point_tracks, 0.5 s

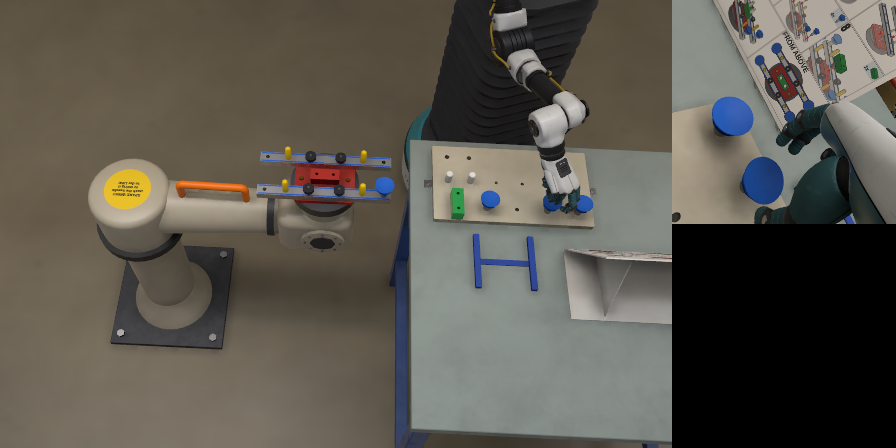R 558 -73 1842, -3 47 88, 54 75 -38, 61, tips 15 9 124, 24 85 125, 6 85 125, -10 41 66, -22 39 60. Base. Camera 2524, 2 -47 -88
0: (570.2, 168.6, 1.736)
1: (544.9, 182.3, 1.857)
2: (565.9, 205.9, 1.826)
3: (0.015, 0.009, 0.124)
4: (0.024, 0.085, 0.125)
5: (0.006, 0.085, 0.125)
6: (-0.010, 0.041, 0.066)
7: (-0.022, 0.039, 0.060)
base: (0.000, 0.000, 0.000)

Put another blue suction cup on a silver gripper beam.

0: (567.1, 174.0, 1.756)
1: (542.4, 187.1, 1.878)
2: (563.1, 210.7, 1.847)
3: (0.015, 0.008, 0.124)
7: (-0.021, 0.039, 0.060)
